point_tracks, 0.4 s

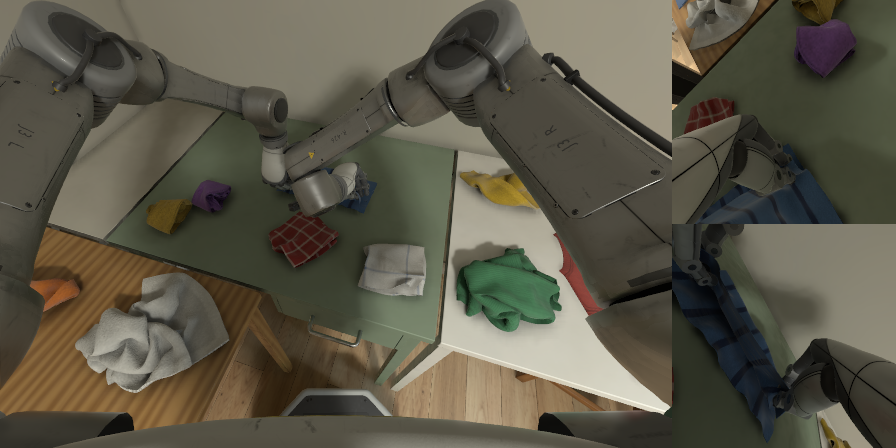R 56 -81 777, 46 37 81, 12 -93 35, 0, tips 18 46 134, 26 55 136, 7 52 136, -11 51 131. L -142 -133 821, 24 8 97, 25 -97 2, 0, tips 18 -45 134, 26 -53 135, 5 -51 135, -11 -52 132. Base. Head 0 53. Camera 1392, 0 -59 -81
0: (335.0, 170.0, 0.680)
1: (355.4, 196.4, 0.774)
2: (356.1, 189.7, 0.781)
3: (0.018, 0.046, 0.134)
4: (0.026, 0.055, 0.136)
5: (0.007, 0.052, 0.136)
6: (-0.011, 0.051, 0.131)
10: (265.0, 164.6, 0.705)
11: (286.0, 172.8, 0.821)
12: (284.2, 179.6, 0.821)
13: (0.018, -0.045, 0.134)
14: (0.026, -0.053, 0.135)
15: (0.005, -0.051, 0.135)
16: (-0.011, -0.052, 0.132)
base: (0.000, 0.000, 0.000)
head: (0.000, 0.930)

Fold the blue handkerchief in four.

0: (338.3, 161.6, 0.678)
1: (357.5, 189.8, 0.771)
2: (358.4, 183.2, 0.778)
3: (0.023, 0.084, 0.113)
4: (0.018, 0.031, 0.124)
5: (0.005, 0.040, 0.129)
10: (265.0, 165.0, 0.704)
11: (286.0, 173.2, 0.820)
12: (284.2, 180.0, 0.820)
13: (0.023, -0.084, 0.113)
14: (0.019, -0.031, 0.124)
15: (0.005, -0.040, 0.129)
head: (0.001, 0.931)
